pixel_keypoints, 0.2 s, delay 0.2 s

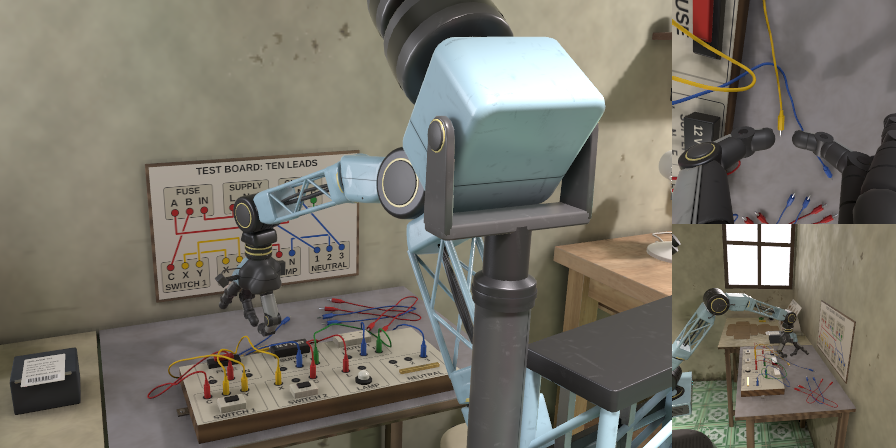R -177 236 1504, -4 95 32, -55 -29 78, 20, tips 0 -23 158, 30 125 157, 0 20 160, -30 125 157. Camera 1519, 0 -96 -27

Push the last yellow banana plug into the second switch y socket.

R423597504427675503418662506t500500500i500499500m500500499r500499499
